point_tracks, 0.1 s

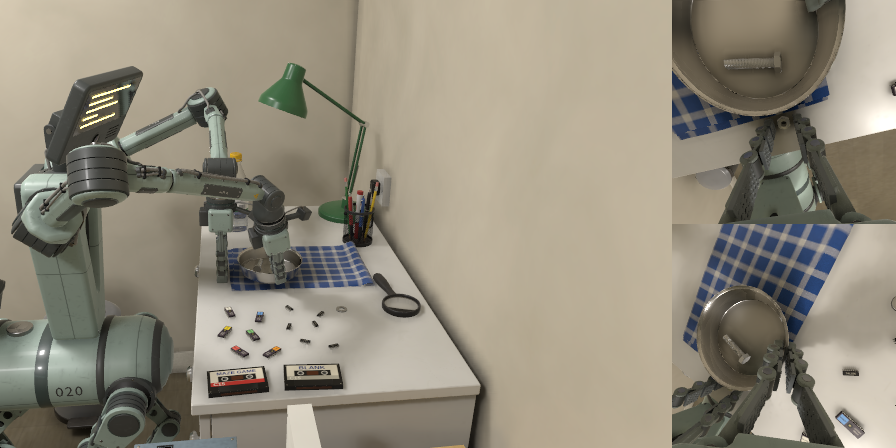R -127 112 1364, 4 70 71, 38 65 -66, 4. L -261 108 1413, -5 93 36, 13 36 -92, 28. Camera 641, 5 -93 -36
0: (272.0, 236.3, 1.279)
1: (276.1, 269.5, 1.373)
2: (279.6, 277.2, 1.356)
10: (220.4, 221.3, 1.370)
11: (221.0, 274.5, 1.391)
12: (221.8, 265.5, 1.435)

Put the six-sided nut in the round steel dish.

0: (272.1, 236.1, 1.278)
1: (276.5, 269.8, 1.370)
2: (279.4, 276.1, 1.357)
10: (220.4, 222.6, 1.371)
11: (221.1, 274.8, 1.397)
12: (221.8, 267.6, 1.432)
